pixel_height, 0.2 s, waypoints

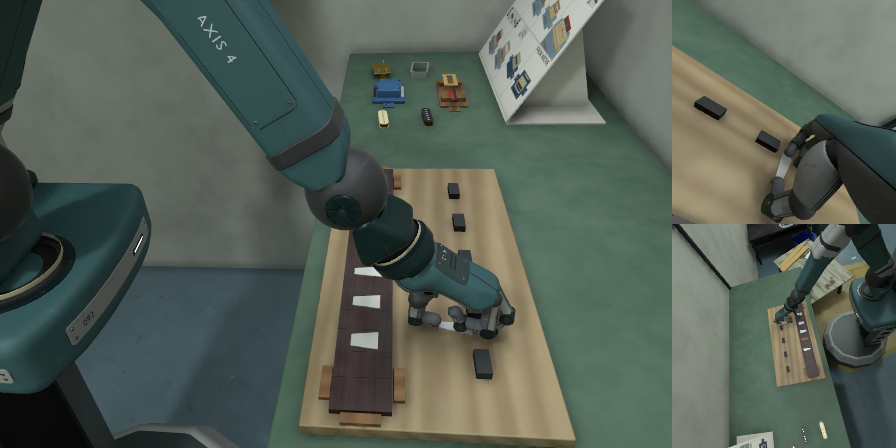R 117 460 421, 3 99 11, 97 0 -25, 20, tips 17 21 106, 17 70 108, 6 44 74. Base. Camera 470, -3 58 81, 100 5 0

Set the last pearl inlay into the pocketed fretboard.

R455331009500500500497t500502499i501497498m500500498 B500500500
